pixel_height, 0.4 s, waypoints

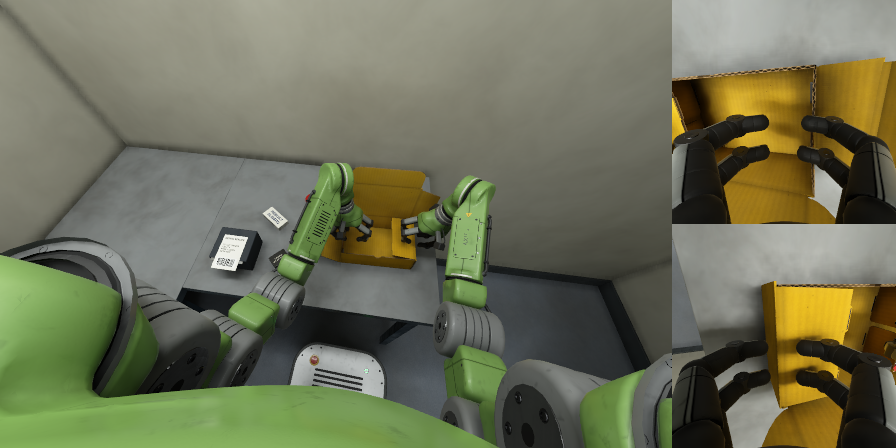R 242 686 372, -32 95 5, -94 -32 10, 27, tips 18 -23 130, 18 20 128, -18 20 128, -18 -23 131. L 56 688 387, 23 97 -8, -95 24 21, 31, tips 18 24 131, 18 -23 130, -18 -23 130, -18 22 130. Base. Head 10 58. Camera 752, 0 85 53, 100 0 0

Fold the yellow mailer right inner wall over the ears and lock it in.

R407239039536505473506t500500500i500506505m500503502r500500500 L351238050498500498505t501505505i500500500m500499500r500506503 B500500500 E499500
